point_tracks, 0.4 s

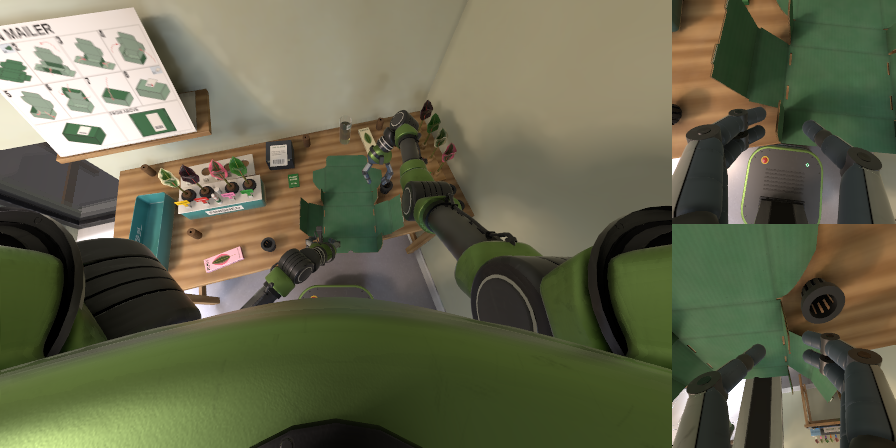R 168 -182 929, 3 68 73, 100 -4 0, 40, tips 0 -29 146, 12 28 146, -12 28 146. L -49 64 837, -5 -22 97, 100 -3 4, 40, tips 0 30 146, 12 -28 146, -12 -28 147. Base. Head 0 69. Camera 910, 0 -36 -93
0: (378.9, 152.8, 0.841)
1: (368.3, 179.5, 0.929)
2: (382.8, 179.0, 0.929)
3: (0.000, -0.029, 0.146)
4: (0.012, 0.028, 0.146)
5: (-0.012, 0.028, 0.146)
10: (321.4, 251.1, 0.720)
11: (329.8, 239.7, 0.838)
12: (313.7, 240.2, 0.836)
13: (0.000, 0.030, 0.146)
14: (0.012, -0.028, 0.146)
15: (-0.012, -0.028, 0.147)
base: (0.000, 0.000, 0.000)
head: (-0.001, 1.200)

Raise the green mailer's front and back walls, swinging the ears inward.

0: (380.0, 158.4, 0.859)
1: (371.2, 184.0, 0.946)
2: (381.9, 183.6, 0.946)
3: (0.000, -0.021, 0.146)
4: (0.012, 0.020, 0.146)
5: (-0.012, 0.020, 0.146)
10: (321.0, 257.7, 0.750)
11: (326.9, 241.9, 0.863)
12: (315.2, 242.4, 0.861)
13: (0.000, 0.021, 0.146)
14: (0.012, -0.021, 0.146)
15: (-0.012, -0.019, 0.147)
